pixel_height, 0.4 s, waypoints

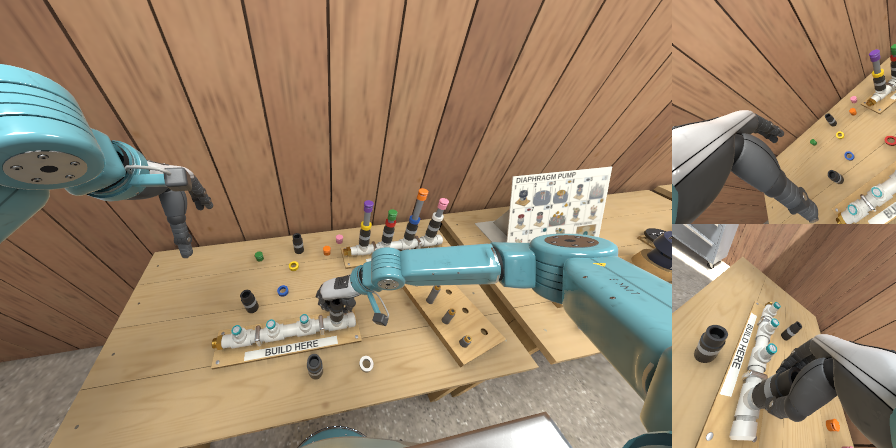R -1 572 288, 0 100 3, -97 -1 23, 32, tips 15 21 124, 21 68 125, 4 68 125. L -239 261 281, 0 100 0, 17 0 -98, 96, tips 15 12 123, 21 -106 124, 4 -106 125. Base. Camera 700, 0 68 73, 100 0 0

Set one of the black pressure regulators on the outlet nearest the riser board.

R335307127500542500485t502512498i499492498m500496499 L195223439 B500500500
